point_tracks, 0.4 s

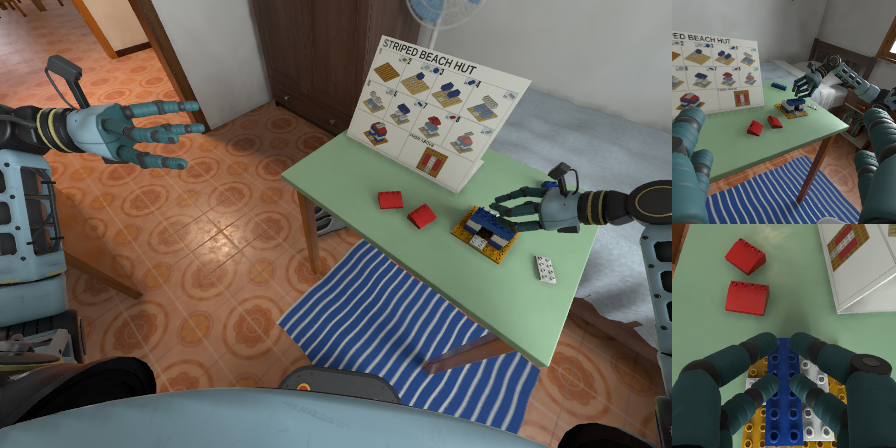R 370 -32 557, -53 -3 85, 70 -58 41, 8, tips 19 -12 131, 19 12 130, -19 12 130, -19 -12 130. L -233 -141 382, 98 -6 20, 20 66 -73, 112, tips 19 66 131, 19 -66 131, -19 -66 131, -19 66 131. Base. Camera 1260, 0 -58 -81
0: (571.9, 207.3, 0.455)
1: (497.6, 212.3, 0.552)
2: (503.0, 205.3, 0.563)
3: (0.019, -0.012, 0.131)
4: (0.019, 0.012, 0.130)
5: (-0.019, 0.012, 0.130)
6: (-0.019, -0.012, 0.130)
10: (91.2, 130.3, 0.358)
11: (171.0, 150.4, 0.335)
12: (192.5, 116.3, 0.430)
13: (0.019, 0.066, 0.131)
14: (0.019, -0.066, 0.131)
15: (-0.019, -0.066, 0.131)
16: (-0.019, 0.066, 0.131)
base: (0.000, 0.000, 0.000)

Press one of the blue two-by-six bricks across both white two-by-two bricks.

0: (563.2, 212.8, 0.471)
1: (493.3, 215.8, 0.569)
2: (497.0, 210.8, 0.577)
3: (0.019, -0.005, 0.128)
4: (0.019, 0.002, 0.127)
5: (-0.019, 0.003, 0.127)
6: (-0.019, -0.002, 0.127)
10: (91.1, 130.3, 0.358)
11: (170.9, 150.4, 0.335)
12: (192.5, 116.3, 0.430)
